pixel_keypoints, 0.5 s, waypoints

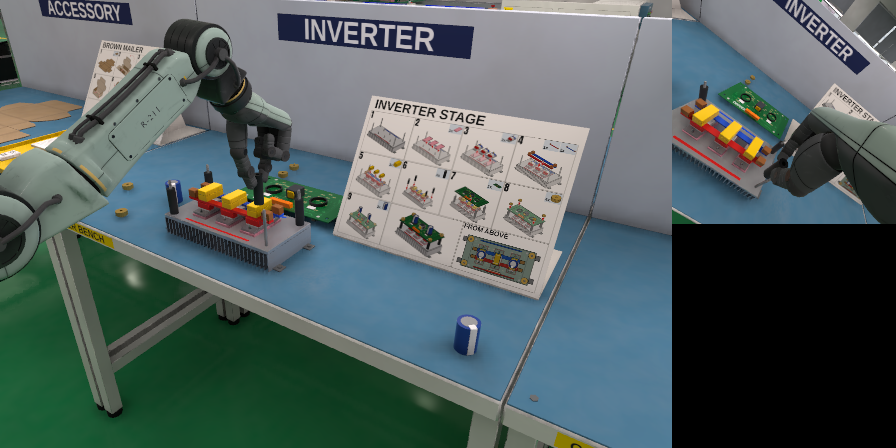R -135 -85 885, 0 88 47, 54 -39 75, 4, tips 21 38 148, 22 69 150, 8 54 76, -13 52 67. Base. Camera 517, 0 -89 -46

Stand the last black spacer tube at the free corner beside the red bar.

R421331493423435496430430491t501511497i502489497m500499501r500500500
